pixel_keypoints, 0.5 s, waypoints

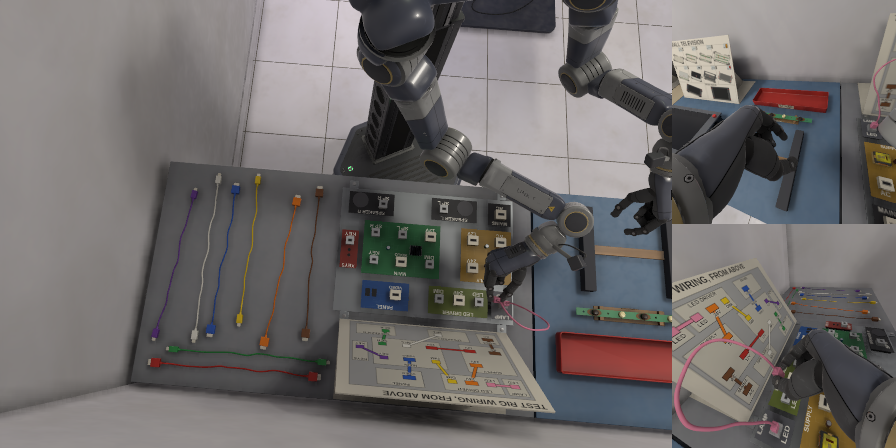R 363 164 1058, -9 83 54, -100 -6 -7, 3, tips 16 33 124, 16 57 126, 7 45 63, -11 43 56, -22 41 51. L 644 -5 1042, -38 42 82, -49 -84 21, 17, tips 15 -24 124, 15 -70 126, 6 -44 74, -10 -40 66, -21 -39 60. Base. Camera 1206, 1 -24 -97

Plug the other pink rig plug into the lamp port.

R664552570650610565644610565t501516494i503484494m500500500r500500500l500500500 L837457500778483501791508500t500500500i499500500m500500500l500500500 B500500500
